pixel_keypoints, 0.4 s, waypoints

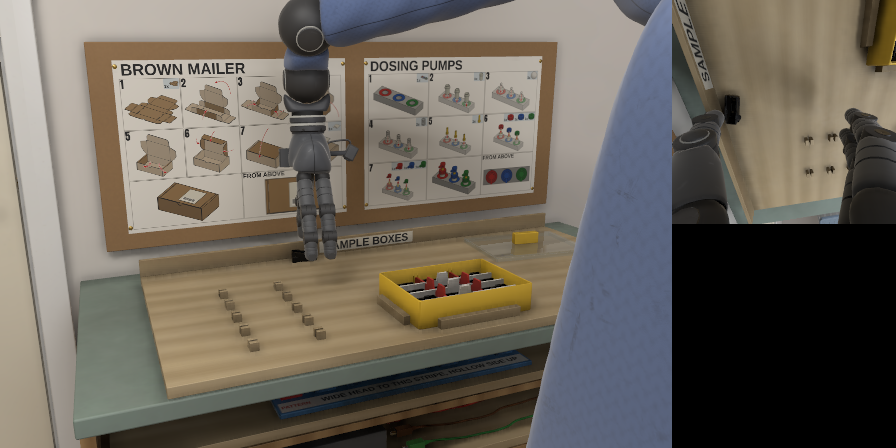R -42 22 1055, 3 99 17, 20 16 -97, 152, tips 0 -92 177, 15 91 178, -15 90 178. Base. Camera 364, -1 -97 -25

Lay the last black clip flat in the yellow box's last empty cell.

R473437499468525499485557499t500500500i500500500m500500500 B500500500
